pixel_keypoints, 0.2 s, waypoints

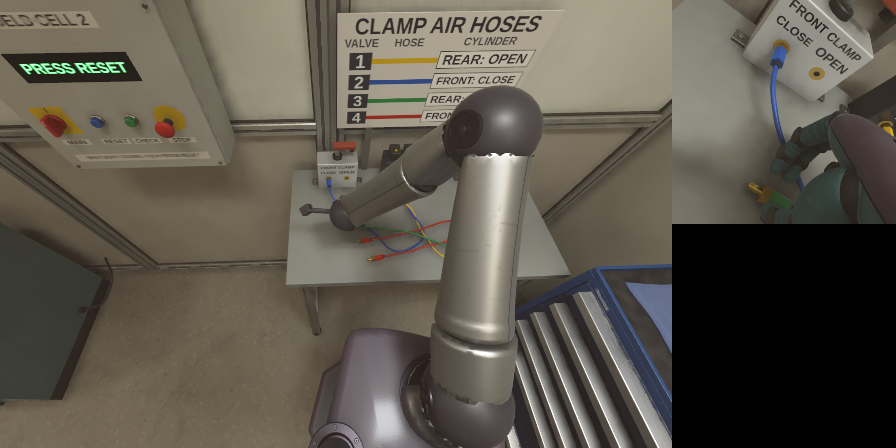R 27 -9 866, 3 53 85, 12 -84 53, 24, tips 15 27 124, 24 66 125, 7 67 125, -10 40 66, -21 39 59. Base. Camera 762, 0 -54 -84

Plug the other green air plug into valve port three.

R517461504515504506517490500t500499500i500501500m500500500l499500500 B500500500
